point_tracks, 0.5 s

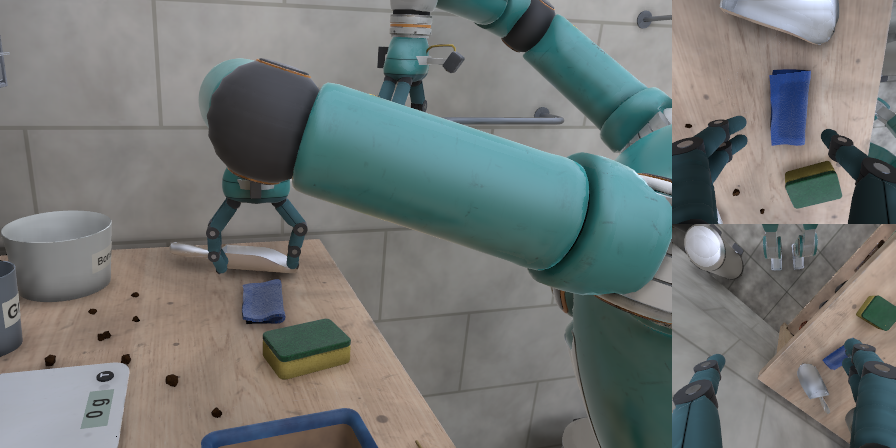R 100 -129 846, -4 95 32, -51 25 -82, 126, tips 0 -75 146, 12 74 147, -12 74 147. L -111 50 790, -4 95 32, 99 0 12, 82, tips 0 50 146, 12 -49 147, -12 -49 147. Camera 380, 4 -95 -32
0: (407.2, 55.6, 0.808)
1: (419.4, 132.3, 0.906)
2: (379.7, 144.8, 0.786)
3: (0.000, -0.075, 0.146)
4: (0.012, 0.074, 0.147)
5: (-0.012, 0.074, 0.147)
10: (255.3, 175.5, 0.751)
11: (292.3, 257.7, 0.796)
12: (219.6, 258.4, 0.784)
13: (0.000, 0.050, 0.146)
14: (0.012, -0.049, 0.147)
15: (-0.012, -0.049, 0.147)

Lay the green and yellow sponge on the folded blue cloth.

0: (407.4, 55.3, 0.808)
1: (419.5, 132.1, 0.906)
2: (379.8, 144.6, 0.786)
10: (268.6, 174.3, 0.713)
11: (304.6, 266.5, 0.739)
12: (233.4, 256.0, 0.764)
13: (0.000, 0.051, 0.146)
14: (0.012, -0.049, 0.146)
